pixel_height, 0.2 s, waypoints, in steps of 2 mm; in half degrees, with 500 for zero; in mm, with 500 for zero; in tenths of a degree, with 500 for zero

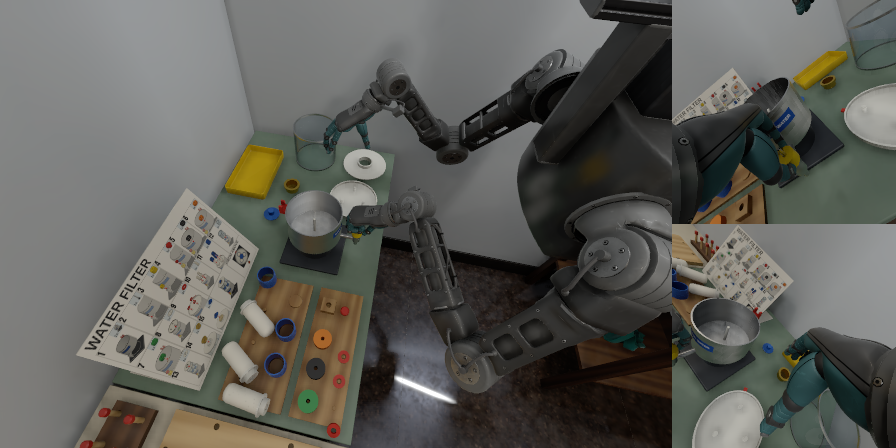R 57 605 692, 0 100 0, -99 0 -16, 96, tips 15 -12 123, 21 106 124, 4 106 125, -13 107 122. L 90 740 489, -14 99 3, 96 14 -26, 14, tips 15 -27 124, 16 -67 125, 6 -44 73, -10 -40 65. Base. Camera 1638, 3 82 57, 100 -3 0

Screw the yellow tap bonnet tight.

R347147517t500500500r500500500 L356229449500555499486t501491498i501511497m500500497r500500498 B500500500
